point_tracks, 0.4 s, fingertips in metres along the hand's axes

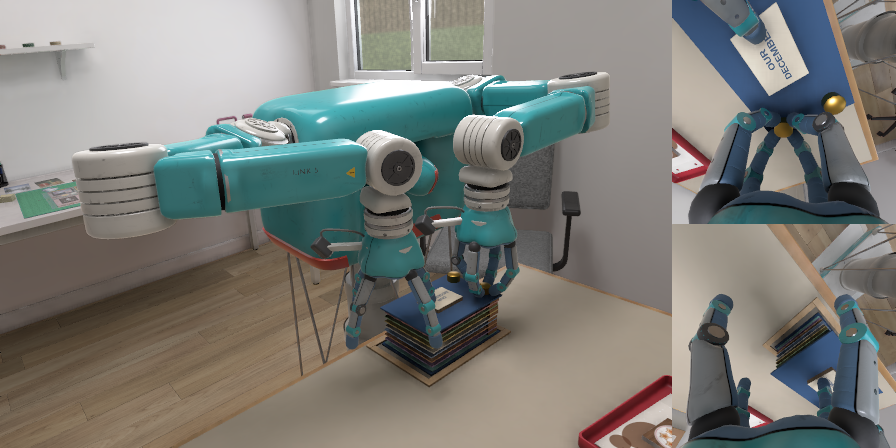R 77 125 664, 9 93 36, 78 -29 56, 126, tips 0 -73 123, 72 0 123, 0 73 123, -72 0 123. L 218 91 732, 8 93 35, -78 -16 60, 15, tips 0 13 123, 14 0 122, 0 -15 122, -14 0 122. Base. Camera 1308, -8 -93 -36
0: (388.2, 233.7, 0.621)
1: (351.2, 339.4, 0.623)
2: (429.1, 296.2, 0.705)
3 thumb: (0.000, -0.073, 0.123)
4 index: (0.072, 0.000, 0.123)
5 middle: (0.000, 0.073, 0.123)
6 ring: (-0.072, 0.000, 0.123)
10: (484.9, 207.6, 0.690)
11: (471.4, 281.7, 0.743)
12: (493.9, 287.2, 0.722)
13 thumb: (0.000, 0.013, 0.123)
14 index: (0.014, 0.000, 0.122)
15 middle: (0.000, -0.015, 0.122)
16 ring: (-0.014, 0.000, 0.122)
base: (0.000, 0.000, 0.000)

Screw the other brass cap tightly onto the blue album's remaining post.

0: (389.0, 234.8, 0.623)
1: (353.7, 338.5, 0.626)
2: (426.6, 299.0, 0.704)
4 index: (0.073, 0.000, 0.123)
5 middle: (0.000, 0.068, 0.125)
10: (485.4, 206.8, 0.689)
11: (481.1, 280.5, 0.741)
12: (485.3, 287.0, 0.722)
13 thumb: (0.000, 0.003, 0.118)
14 index: (0.000, 0.001, 0.115)
15 middle: (-0.001, -0.002, 0.115)
16 ring: (-0.001, 0.001, 0.115)
base: (0.000, 0.000, -0.001)
